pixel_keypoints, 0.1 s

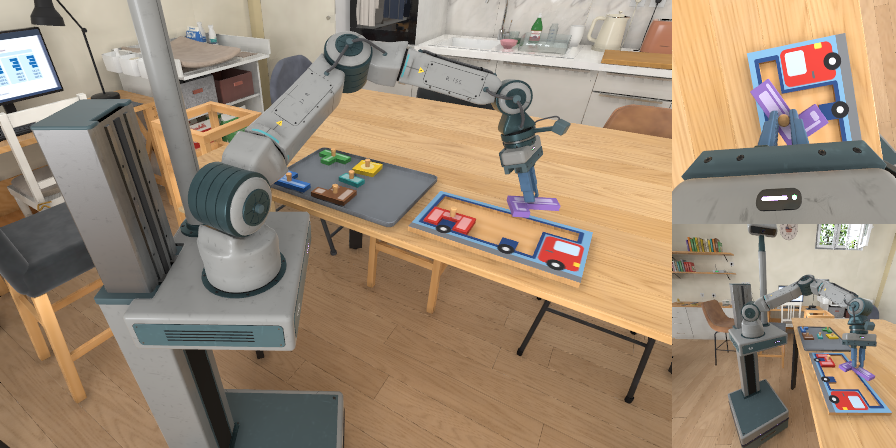R 442 -67 900, 34 89 30, -64 45 -63, 15. Base. Camera 555, -2 -83 -56

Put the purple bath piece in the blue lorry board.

R703388505714462492706467502 B500500500
